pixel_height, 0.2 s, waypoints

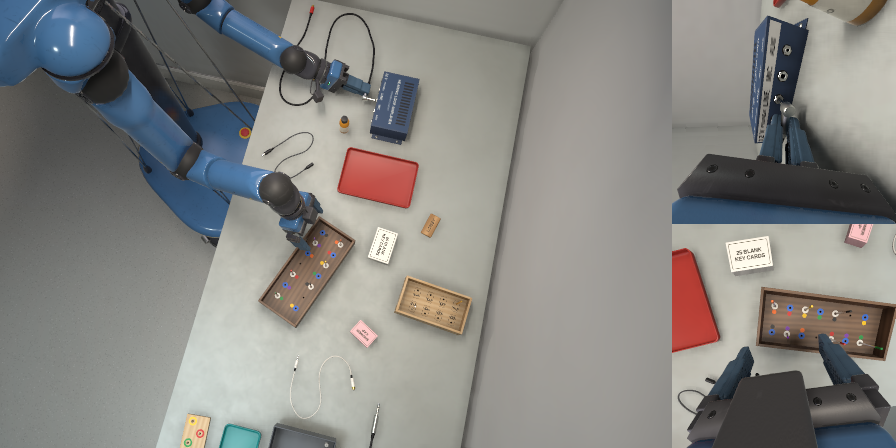R -59 1369 343, 30 94 -15, -30 -6 -95, 94. L 90 1474 787, 91 35 -22, -34 94 8, 11. Base. Camera 1501, 0 97 25, 100 0 0

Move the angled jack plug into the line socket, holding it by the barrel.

R310227133500500501500 L367091028500499501489 B500500501
